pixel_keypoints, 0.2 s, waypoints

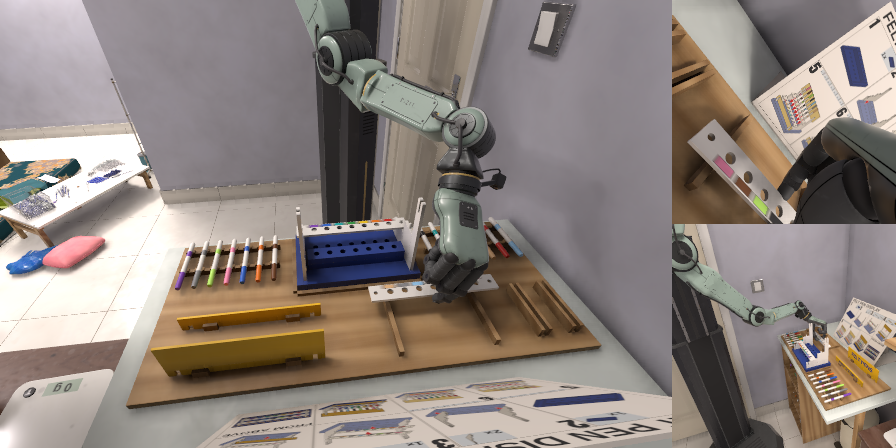R 174 107 552, -33 77 55, 10 60 -79, 14, tips 20 31 148, 21 78 150, 8 52 85, -13 48 75. Base. Camera 489, -1 -79 -62

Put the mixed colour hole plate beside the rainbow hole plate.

R644471450600550447605563466t500507499i501493498m500500497r500500497 B500500500
